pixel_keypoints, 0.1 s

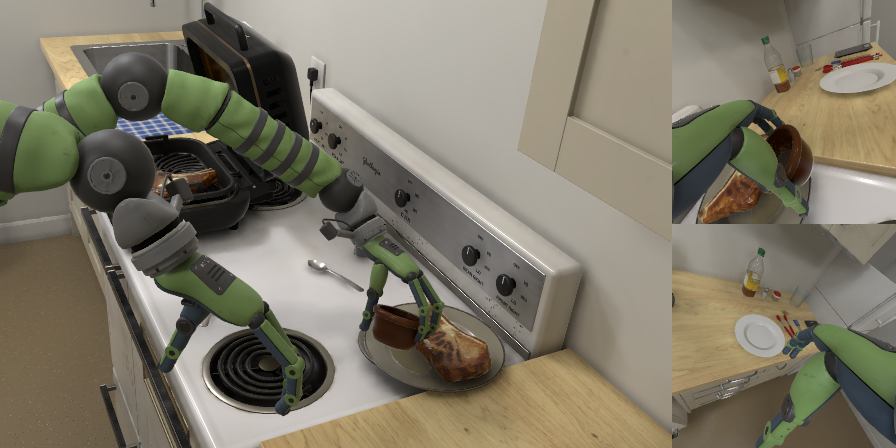R -118 164 781, -8 87 48, 95 21 -24, 118, tips 15 -28 141, 23 110 144, 6 110 144. L 98 175 1244, 1 98 20, -87 -9 48, 90, tips 15 15 145, 26 -90 145, 1 -90 146. Camera 853, 7 -87 -48

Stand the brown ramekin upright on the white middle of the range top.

R389589500330705500449757500 L553556486533645500583660503t501487503i499509500m501509499
